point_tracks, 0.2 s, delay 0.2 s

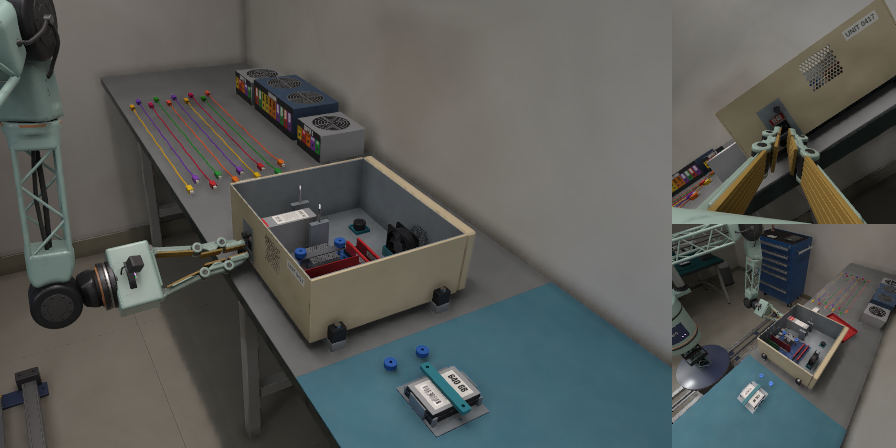R -208 59 1172, 87 -22 44, 33 92 -19, 13. Base. Camera 1512, 5 -85 -52
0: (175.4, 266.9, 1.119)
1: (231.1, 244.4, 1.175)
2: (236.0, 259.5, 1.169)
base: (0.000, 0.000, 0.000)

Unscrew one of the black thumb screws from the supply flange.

0: (174.9, 264.5, 1.123)
1: (230.4, 245.9, 1.185)
2: (235.2, 253.4, 1.167)
